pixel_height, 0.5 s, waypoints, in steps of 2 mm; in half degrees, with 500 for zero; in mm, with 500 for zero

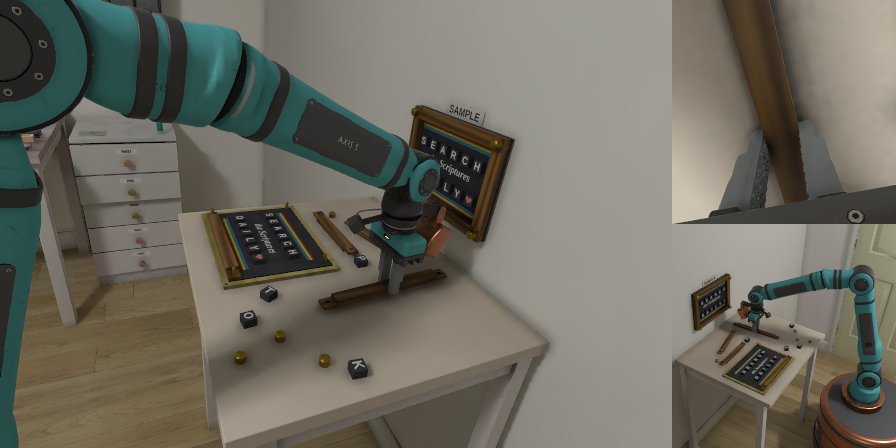R 143 446 655, 0 100 0, -48 0 88, 24. Camera 1246, 4 45 89, 100 -9 0

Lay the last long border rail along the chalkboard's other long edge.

R370251421500464500476
